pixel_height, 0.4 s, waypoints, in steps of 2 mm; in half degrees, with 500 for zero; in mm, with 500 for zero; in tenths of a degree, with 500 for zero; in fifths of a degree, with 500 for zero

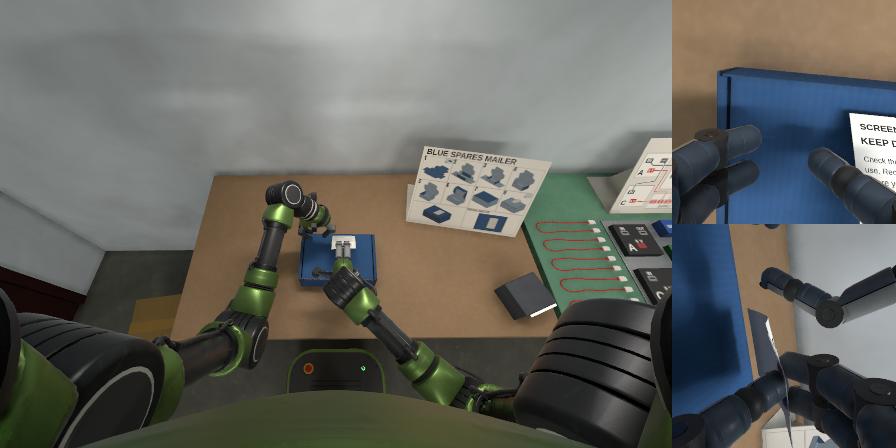R 21 770 357, 2 42 91, 1 -91 42, 0, tips 0 -6 144, 12 5 147, -12 6 146. L -61 796 417, 0 100 3, 100 0 -2, 28, tips 0 23 146, 12 -22 146, -12 -22 146. Base. Head 0 60. Camera 1771, 0 87 50, 100 0 0

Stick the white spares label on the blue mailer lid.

R342251492499499500500t500515493i500481490m500482490 L316233488500500500501t500500500m500500500 B500500500
